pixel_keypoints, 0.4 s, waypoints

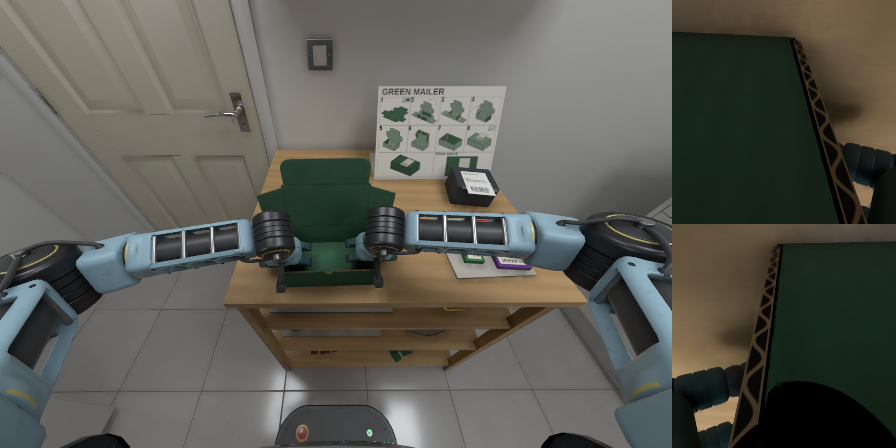R 88 77 599, 2 30 95, -100 3 1, 4, tips 19 -8 107, 19 12 107, -19 12 107, -19 -8 107. L -128 90 596, -10 33 94, -99 2 -11, 4, tips 19 9 108, 19 -12 106, -19 -13 108, -19 8 107. Base. Head 0 47. Camera 503, 0 -68 -73

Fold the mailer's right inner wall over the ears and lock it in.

R537533522535547517529547518t500502499i500498499m500498500r500503498 L445536508448551508454551506t500496497i500504498m500509495r500491491 B500500500 E501500
